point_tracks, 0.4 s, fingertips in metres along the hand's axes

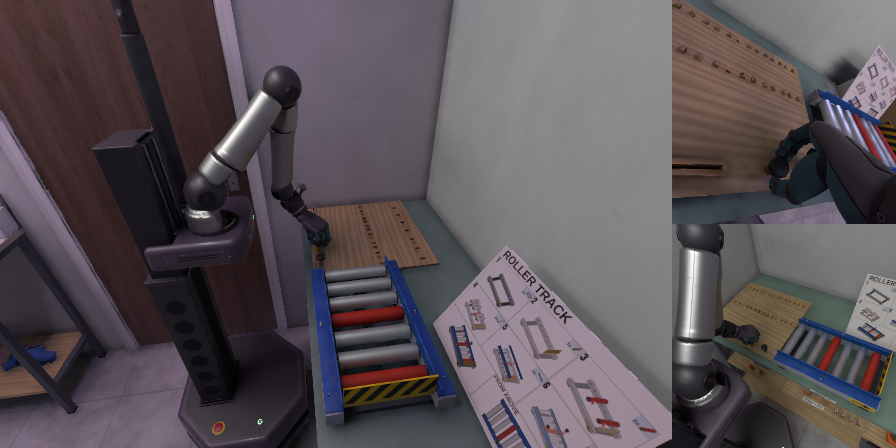R -63 66 1169, 3 84 54, 95 15 -29, 28, tips 15 22 125, 24 65 126, 6 64 126, -10 40 66, -21 39 60. Base. Camera 745, -3 -84 -55
0: (315.8, 213.0, 1.103)
1: (311.8, 239.9, 1.175)
2: (324.0, 242.1, 1.162)
3 thumb: (0.015, 0.022, 0.125)
4 index: (0.024, 0.065, 0.126)
5 middle: (0.006, 0.064, 0.126)
6 ring: (-0.010, 0.040, 0.066)
7 little: (-0.021, 0.039, 0.060)
base: (0.000, 0.000, 0.000)

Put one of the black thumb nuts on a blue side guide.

0: (315.4, 208.9, 1.095)
1: (313.8, 236.7, 1.164)
2: (321.1, 238.0, 1.156)
3 thumb: (0.018, 0.056, 0.113)
4 index: (0.022, 0.050, 0.120)
5 middle: (0.005, 0.051, 0.119)
6 ring: (-0.010, 0.040, 0.063)
7 little: (-0.021, 0.039, 0.057)
